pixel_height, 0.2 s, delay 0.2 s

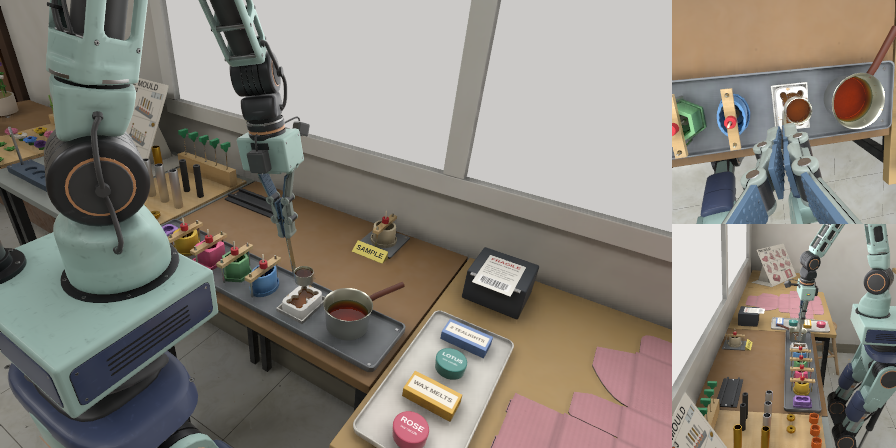R -82 453 737, 15 99 -6, 90 -16 -40, 2. Base. Camera 634, 1 52 86, 100 -3 0

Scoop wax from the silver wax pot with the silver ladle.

R282234156502500505499 B500500500
